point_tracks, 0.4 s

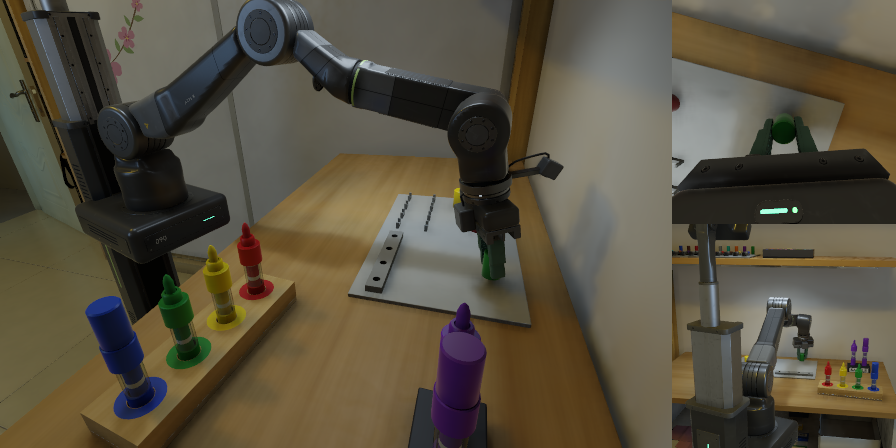R 250 64 581, 26 87 43, 1 44 -90, 29. Base. Camera 370, -5 -90 -44
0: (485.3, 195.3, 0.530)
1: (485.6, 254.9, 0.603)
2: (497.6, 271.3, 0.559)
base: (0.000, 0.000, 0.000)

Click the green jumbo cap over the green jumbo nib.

0: (441.8, 172.2, 0.488)
1: (448.8, 241.0, 0.556)
2: (456.3, 253.7, 0.522)
